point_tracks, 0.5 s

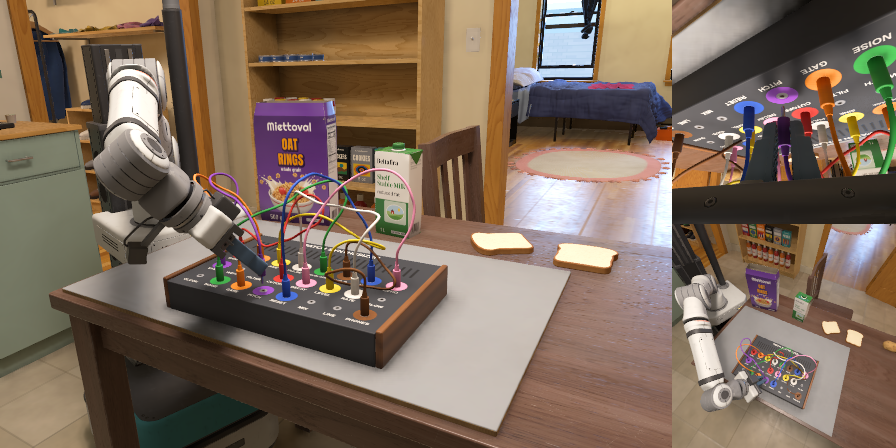R -119 58 778, 59 58 55, -52 -25 82, 10. Base. Camera 392, -3 -95 -30
0: (193.5, 213.8, 0.711)
1: (258.1, 265.5, 0.765)
2: (249.8, 259.2, 0.790)
base: (0.000, 0.000, 0.000)

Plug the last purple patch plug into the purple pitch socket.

0: (195.0, 220.6, 0.715)
1: (257.7, 270.4, 0.773)
2: (252.3, 266.1, 0.790)
